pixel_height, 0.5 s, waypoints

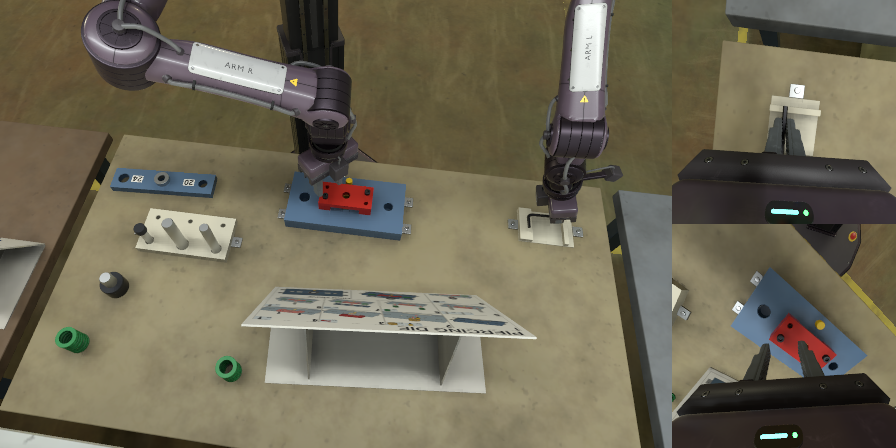R -21 793 511, -2 100 1, 81 2 59, 39. L 482 866 474, 33 94 -2, -11 2 -99, 6. Base. Camera 902, 0 89 47, 100 1 0

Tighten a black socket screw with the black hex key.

R346183135499422513488 L534188079531451519495
